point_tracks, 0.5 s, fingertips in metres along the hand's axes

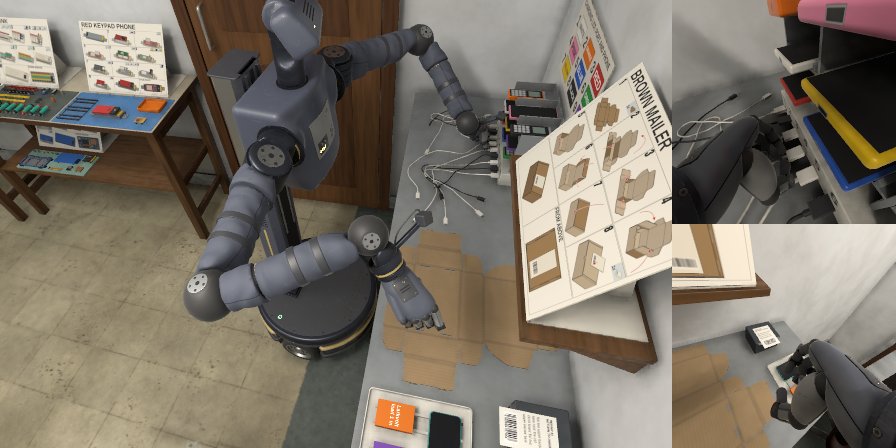R 186 175 820, 37 47 80, 41 69 -60, 13, tips 17 28 106, 17 67 108, 6 43 74, -10 40 66, -22 39 60. L 561 -293 1506, 50 62 61, -21 77 -61, 3, tips 17 -33 106, 18 -58 109, 6 -44 71, -10 -40 63, -21 -39 57. Base. Camera 1804, -6 -63 -77
0: (414.4, 289.9, 0.724)
1: (423.0, 303.6, 0.829)
2: (431.9, 316.8, 0.810)
3 thumb: (0.017, 0.028, 0.106)
4 index: (0.017, 0.067, 0.108)
5 middle: (0.006, 0.043, 0.074)
6 ring: (-0.010, 0.040, 0.066)
7 little: (-0.022, 0.039, 0.060)
10: (477.3, 118.6, 1.433)
11: (486.6, 145.8, 1.499)
12: (486.6, 141.8, 1.513)
13 thumb: (0.017, -0.033, 0.106)
14 index: (0.018, -0.058, 0.109)
15 middle: (0.006, -0.044, 0.071)
16 ring: (-0.010, -0.040, 0.063)
17 little: (-0.021, -0.039, 0.057)
base: (0.000, 0.000, 0.000)

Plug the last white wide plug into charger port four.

0: (415.2, 290.3, 0.724)
1: (423.6, 303.9, 0.830)
2: (432.6, 317.2, 0.810)
3 thumb: (0.017, 0.027, 0.106)
4 index: (0.017, 0.068, 0.107)
7 little: (-0.021, 0.039, 0.060)
10: (481.6, 119.2, 1.430)
11: (490.9, 146.1, 1.496)
12: (490.8, 142.6, 1.508)
13 thumb: (0.020, -0.053, 0.094)
14 index: (0.023, -0.037, 0.095)
15 middle: (0.006, -0.044, 0.065)
16 ring: (-0.009, -0.041, 0.057)
17 little: (-0.021, -0.040, 0.052)
